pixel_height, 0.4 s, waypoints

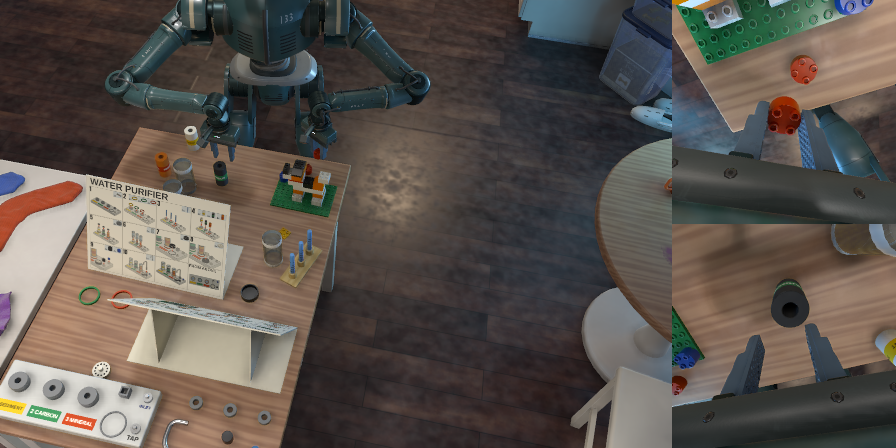R -297 1456 1307, 0 100 0, -96 0 26, 42. L -1 1485 1357, 0 100 0, -72 0 69, 30. Base. Camera 1567, 3 81 59, 100 -4 0

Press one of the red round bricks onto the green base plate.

R223154111 L330171075500448500470 B500500500
